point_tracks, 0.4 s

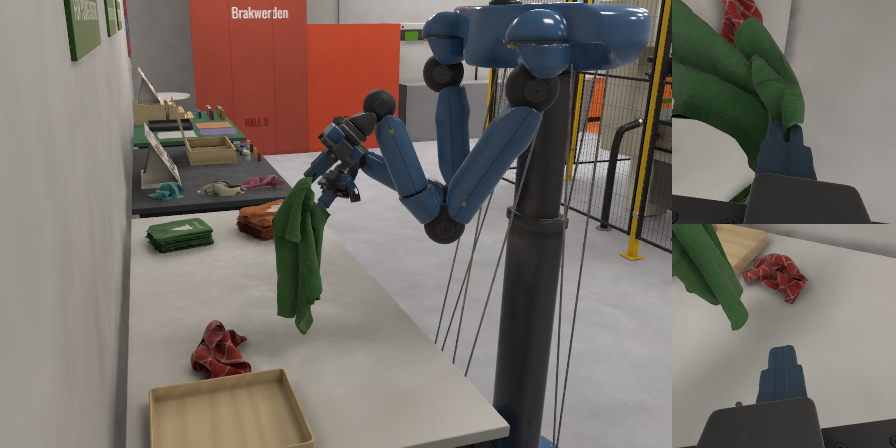R -46 -44 1797, -50 72 -48, -81 -18 56, 0. L -58 -113 1461, -70 70 13, -69 -62 -38, 3. Base. Camera 800, 0 -95 -31
0: (339.6, 178.8, 1.855)
1: (321.5, 208.2, 1.791)
2: (316.0, 207.1, 1.802)
10: (346.5, 137.4, 1.446)
11: (306.5, 171.2, 1.457)
12: (313.4, 177.6, 1.465)
base: (0.000, 0.000, 0.000)

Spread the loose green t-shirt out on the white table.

0: (339.6, 178.8, 1.855)
1: (321.6, 208.2, 1.791)
2: (316.0, 207.0, 1.802)
10: (346.7, 140.8, 1.450)
11: (307.5, 175.3, 1.460)
12: (313.5, 180.5, 1.472)
